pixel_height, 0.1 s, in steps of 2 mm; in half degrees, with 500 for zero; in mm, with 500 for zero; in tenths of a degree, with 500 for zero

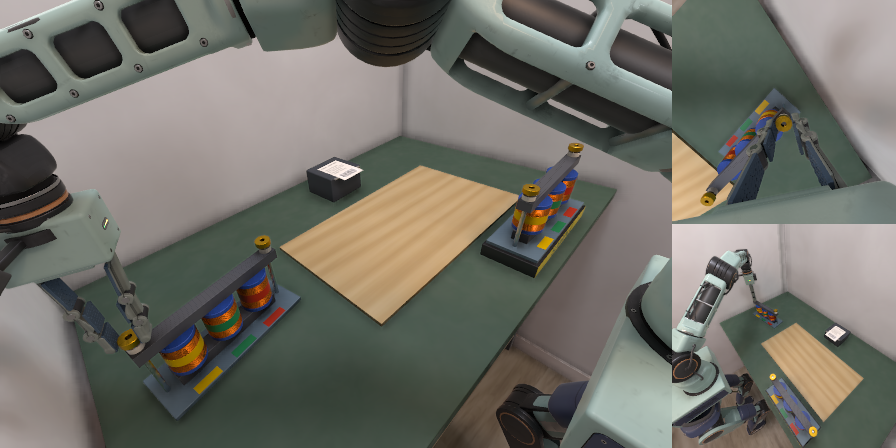R -303 321 257, 0 100 0, -93 0 -36, 27. Base. Camera 1276, -5 57 82, 100 9 0

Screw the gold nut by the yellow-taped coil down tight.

R122330478500548500489 B500500500
